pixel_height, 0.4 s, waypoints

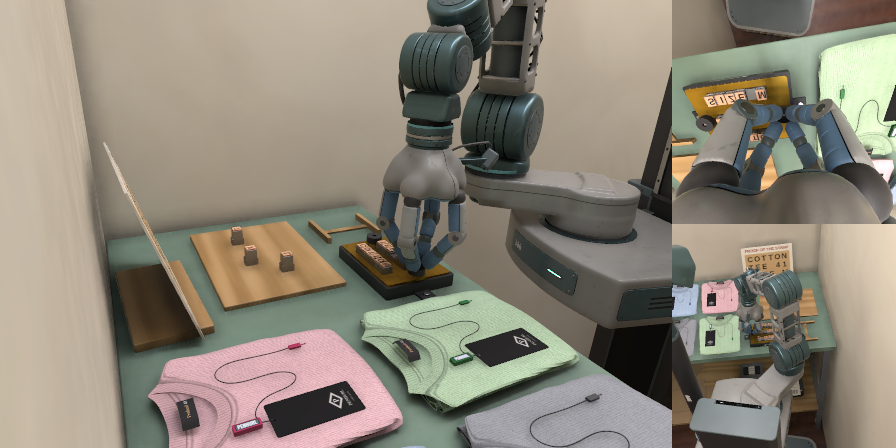R 124 298 630, 0 100 0, -46 0 -89, 13, tips 0 -16 158, 16 0 157, 0 16 157, -16 0 157. Base. Camera 353, 1 37 93, 100 -2 0

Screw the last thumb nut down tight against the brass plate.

R416254054501395500501t500500500i500500500m500500500r499500501 B500500500
